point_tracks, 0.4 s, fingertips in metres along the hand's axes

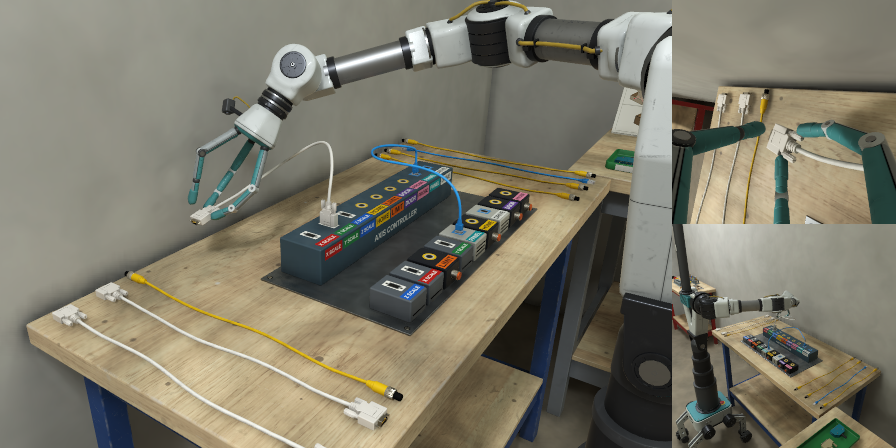R -231 -32 1087, -56 83 5, 66 41 62, 39, tips 0 -30 200, 21 11 200, -22 9 201. Base. Camera 532, 0 -91 -41
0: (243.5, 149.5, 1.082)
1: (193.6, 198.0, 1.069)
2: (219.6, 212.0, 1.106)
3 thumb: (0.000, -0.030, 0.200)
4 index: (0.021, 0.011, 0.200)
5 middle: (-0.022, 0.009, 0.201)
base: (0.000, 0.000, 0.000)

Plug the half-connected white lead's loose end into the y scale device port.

0: (280.9, 111.4, 1.021)
1: (253.5, 176.8, 1.046)
2: (274.8, 178.2, 1.073)
4 index: (0.009, 0.009, 0.198)
5 middle: (-0.009, 0.008, 0.198)
